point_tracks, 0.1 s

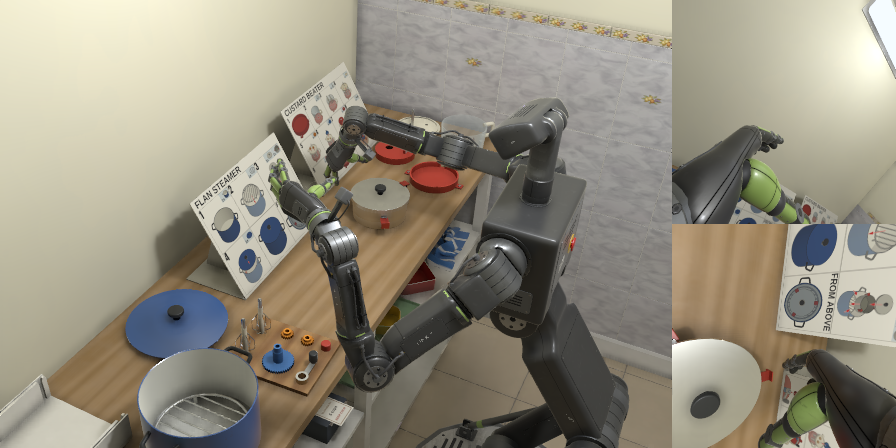R 42 -161 2392, 35 29 89, -83 55 14, 96, tips 15 -8 124, 24 102 125, 6 103 125, -10 40 66, -21 39 60. L -65 -109 1702, 14 -57 81, 96 28 4, 96, tips 15 12 123, 21 -106 124, 4 -106 125, -13 -107 122, -28 -104 102. Base. Camera 1400, 1 -81 -58
0: (335.2, 154.7, 2.285)
1: (365.0, 158.6, 2.384)
2: (333.1, 180.1, 2.400)
3: (0.015, -0.008, 0.124)
4: (0.024, 0.102, 0.125)
5: (0.006, 0.103, 0.125)
6: (-0.010, 0.040, 0.066)
7: (-0.021, 0.039, 0.060)
10: (294.5, 203.0, 1.605)
11: (330.5, 179.8, 1.705)
12: (278.3, 164.3, 1.700)
13: (0.015, 0.012, 0.123)
14: (0.021, -0.106, 0.124)
15: (0.004, -0.106, 0.125)
16: (-0.013, -0.107, 0.122)
17: (-0.028, -0.104, 0.102)
base: (0.000, 0.000, 0.000)

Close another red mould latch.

0: (331.6, 161.1, 2.284)
1: (361.9, 158.6, 2.381)
2: (332.8, 183.3, 2.404)
3: (0.015, -0.009, 0.124)
7: (-0.021, 0.039, 0.059)
10: (294.4, 203.1, 1.605)
11: (330.4, 179.9, 1.705)
12: (278.3, 164.4, 1.700)
